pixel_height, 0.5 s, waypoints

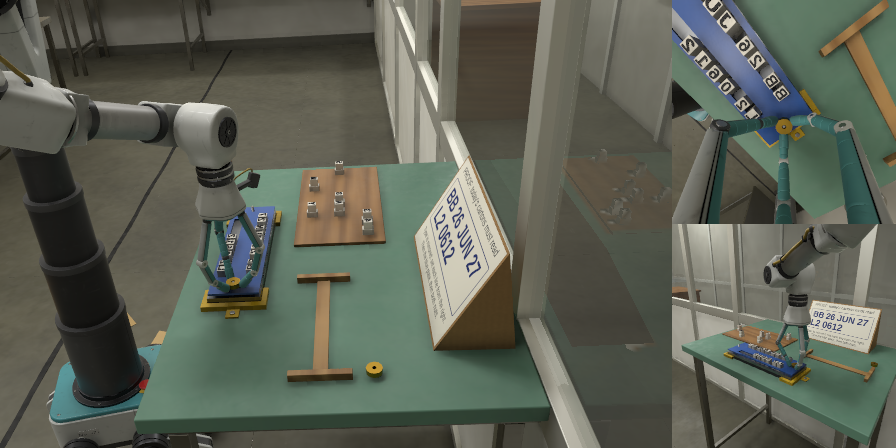R -218 637 906, 0 100 0, 38 0 -92, 20, tips 0 -17 199, 14 8 199, -14 8 198. Base. Camera 680, -3 50 86, 100 5 0

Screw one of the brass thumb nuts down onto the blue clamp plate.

R233280043500562500504t500497500i501501500m499500500 B500500500
